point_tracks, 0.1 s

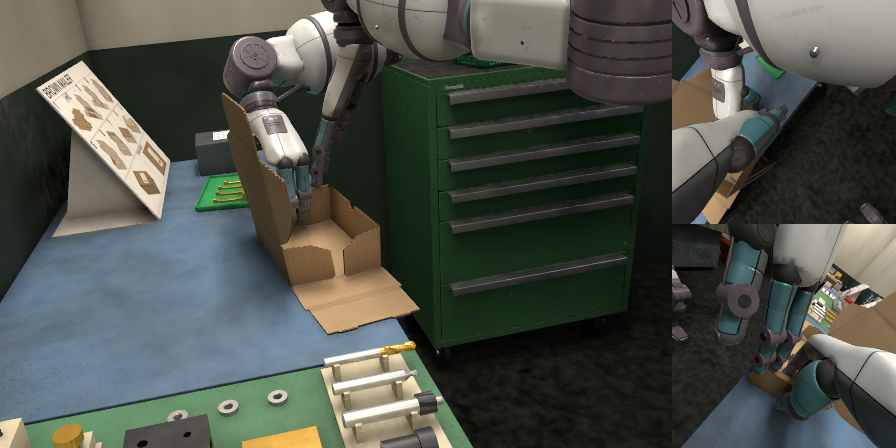R -73 -27 1028, 7 91 41, 33 37 -87, 6, tips 22 50 152, 30 75 154, 6 76 152. L 82 -134 992, 64 74 22, 76 -56 -34, 35, tips 73 -128 92, 37 -177 120, 6 -190 126. Base. Camera 1243, -9 -92 -38
0: (284.4, 139.3, 0.979)
1: (290.0, 204.7, 1.039)
2: (294.0, 209.9, 1.017)
3: (0.022, 0.050, 0.152)
4: (0.030, 0.075, 0.154)
5: (0.006, 0.076, 0.152)
10: (338.0, 84.1, 0.965)
11: (398.0, 131.3, 0.982)
12: (371.5, 151.6, 1.001)
13: (0.073, -0.128, 0.092)
14: (0.037, -0.177, 0.120)
15: (0.006, -0.190, 0.126)
base: (0.000, 0.000, 0.000)

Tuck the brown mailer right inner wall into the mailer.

0: (284.3, 140.9, 0.980)
1: (290.3, 206.7, 1.038)
2: (293.5, 210.8, 1.020)
3: (0.022, 0.056, 0.150)
4: (0.030, 0.070, 0.152)
5: (0.006, 0.074, 0.152)
10: (338.3, 93.2, 0.971)
11: (397.9, 139.9, 0.988)
12: (371.4, 160.0, 1.007)
13: (0.072, -0.128, 0.092)
15: (0.006, -0.189, 0.126)
